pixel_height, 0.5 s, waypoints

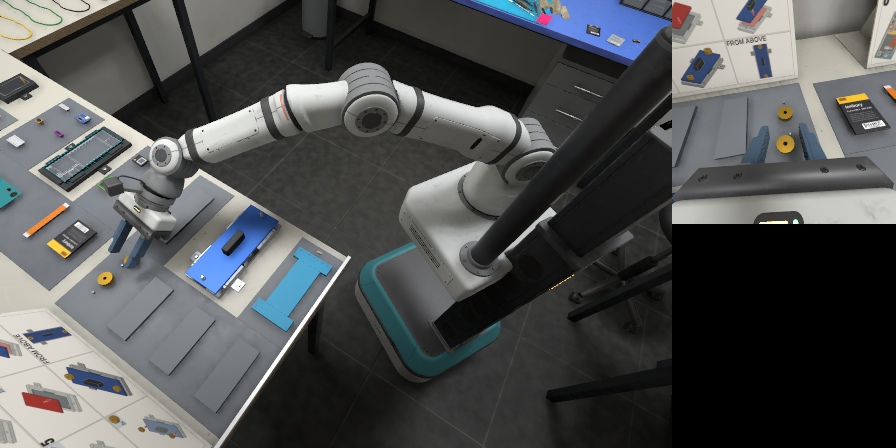R -377 657 316, -49 61 -62, -78 0 62, 42. Base. Camera 700, 6 85 52, 100 -7 0

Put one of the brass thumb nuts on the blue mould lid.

R130256023500500500496 B500500500
